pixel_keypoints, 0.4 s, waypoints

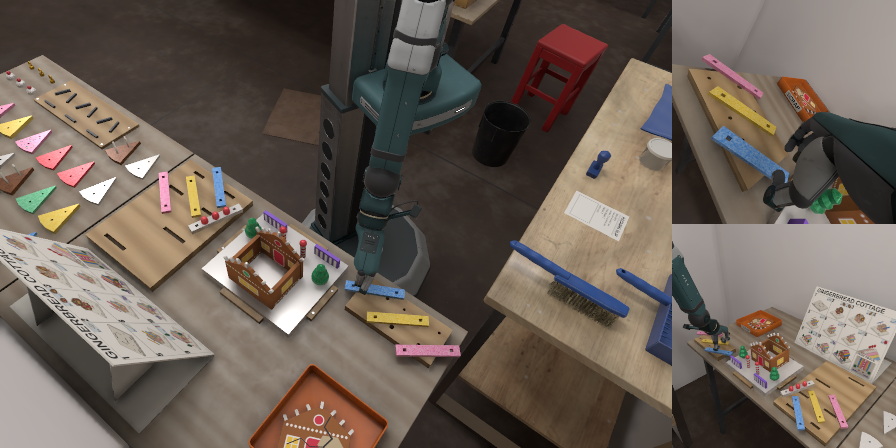R 65 122 1024, -8 60 80, -25 76 -60, 19, tips 16 22 106, 17 69 107, 6 43 72. Base. Camera 941, 7 -61 -79

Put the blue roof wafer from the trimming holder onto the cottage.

R546545506540575507536601503t500501500i500502500m500500502 B500500500
